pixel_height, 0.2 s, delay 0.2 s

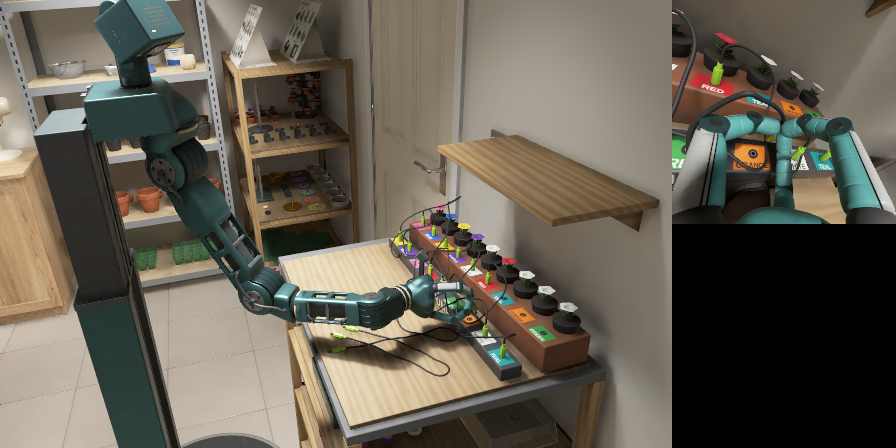R 275 700 1046, 99 10 -4, -4 -1 -100, 2, tips 0 -14 138, 4 3 139, -8 4 139. Base. Camera 808, -2 43 90, 100 5 0

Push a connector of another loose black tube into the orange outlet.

R473296112500500504498t500505497i493496494m507496494
